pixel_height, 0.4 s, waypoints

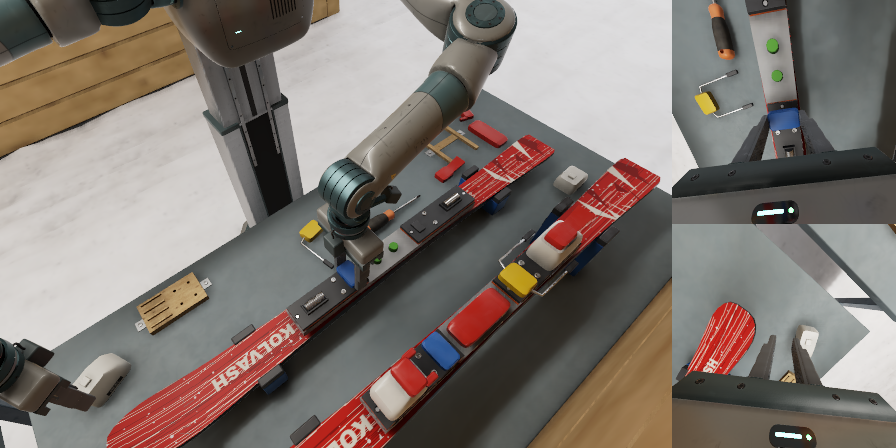R -460 655 127, 0 100 0, -92 0 38, 29. L 0 682 365, 0 100 0, 62 0 -79, 54. Base. Camera 801, -3 81 58, 100 4 0

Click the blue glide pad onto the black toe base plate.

R075396145 L349273110500500500490 B500500500
